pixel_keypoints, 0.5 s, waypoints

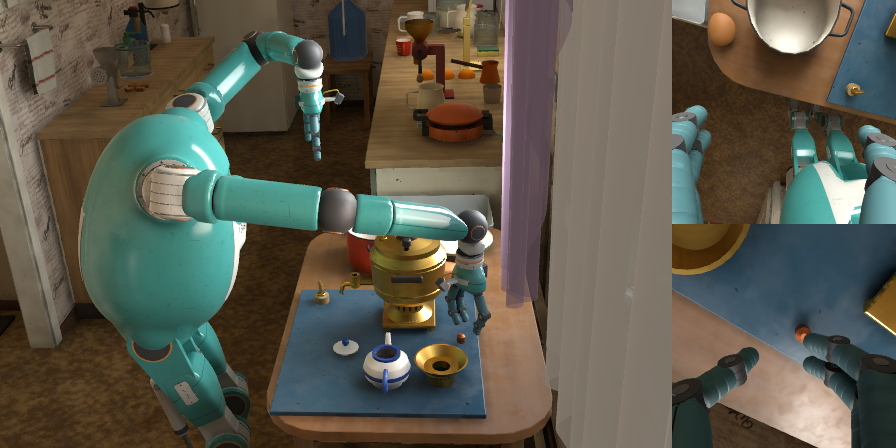R 293 218 1860, 5 90 42, -51 -34 79, 38, tips 0 -31 145, 12 25 146, -12 24 146. L -55 -204 2152, 6 90 43, 11 42 -90, 126, tips 0 75 145, 12 -74 147, -12 -74 147. Camera 1085, -6 -90 -43

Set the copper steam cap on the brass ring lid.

R628583506635660508620645505t500504500i500502500m500501500 L474313500
